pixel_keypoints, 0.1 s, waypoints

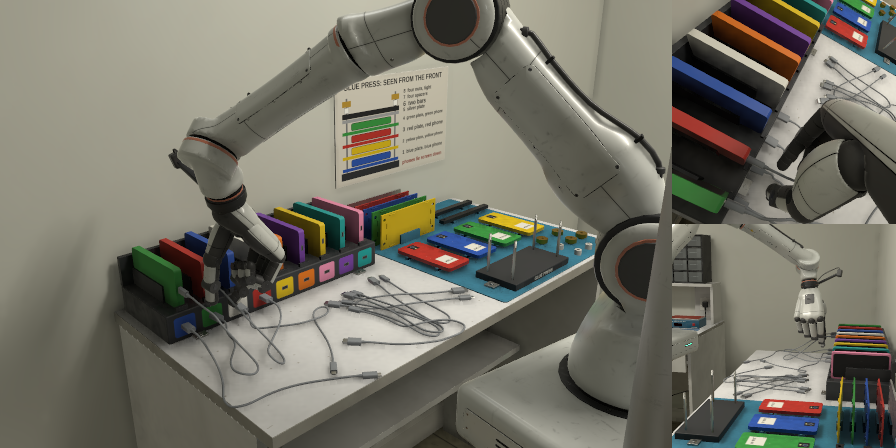R -196 126 1113, -36 91 22, 70 10 70, 10, tips 21 44 177, 22 89 178, 9 62 105, -14 57 93, -30 55 85. Base. Camera 572, -2 -94 -34

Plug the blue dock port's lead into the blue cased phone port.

R407469478379563481391565478t500500500i500500500m500500500r500500500l500500500 B501499500
